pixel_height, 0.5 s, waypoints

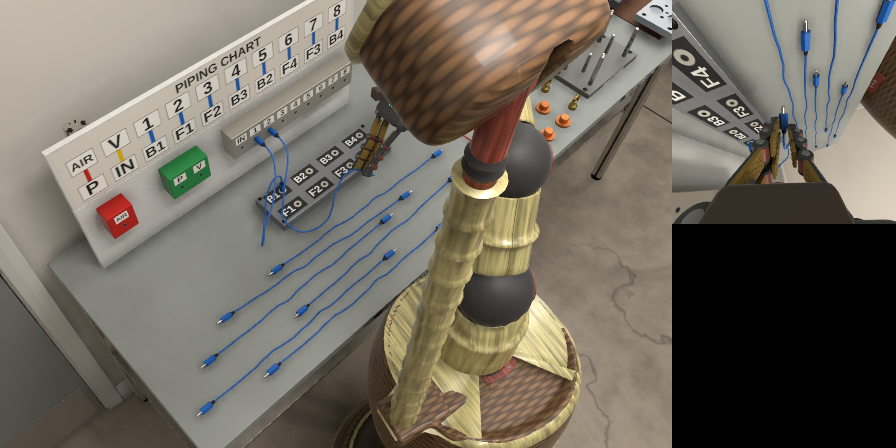R 99 1183 969, -46 74 -49, 51 -23 -83, 12. Base. Camera 1287, 2 83 56, 100 -2 0

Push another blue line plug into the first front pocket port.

R344176114486545561488 B500500500
